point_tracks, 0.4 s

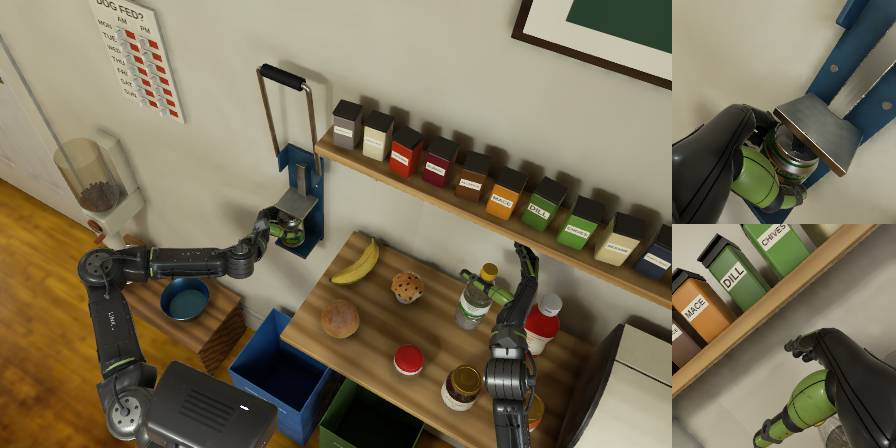R 297 67 1016, -41 -70 59, 88 -48 4, 96, tips 15 -12 123, 21 106 124, 4 106 125, -13 107 122, -28 104 102. L -116 -5 1411, 76 -4 64, 47 71 -52, 58, tips 15 -10 124, 21 -83 125, 5 -85 125, -12 -84 122, -27 -80 109. Camera 2226, 2 -60 -80
0: (531.9, 308.7, 0.945)
1: (465.6, 273.4, 1.013)
2: (518.6, 243.9, 1.018)
3: (0.015, -0.012, 0.123)
4: (0.021, 0.106, 0.124)
5: (0.004, 0.106, 0.125)
6: (-0.013, 0.107, 0.122)
7: (-0.028, 0.104, 0.102)
10: (251.3, 222.6, 1.334)
11: (297.3, 231.7, 1.390)
12: (284.5, 210.6, 1.431)
13: (0.015, -0.010, 0.124)
14: (0.021, -0.083, 0.125)
15: (0.005, -0.085, 0.125)
16: (-0.012, -0.084, 0.122)
17: (-0.027, -0.080, 0.109)

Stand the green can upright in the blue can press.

0: (532.1, 309.0, 0.944)
1: (465.8, 273.7, 1.013)
2: (518.8, 244.1, 1.018)
10: (257.7, 220.4, 1.353)
11: (301.6, 227.3, 1.413)
12: (291.1, 210.4, 1.447)
13: (0.016, -0.026, 0.123)
14: (0.021, -0.076, 0.125)
15: (0.004, -0.079, 0.125)
16: (-0.012, -0.081, 0.122)
17: (-0.027, -0.081, 0.109)
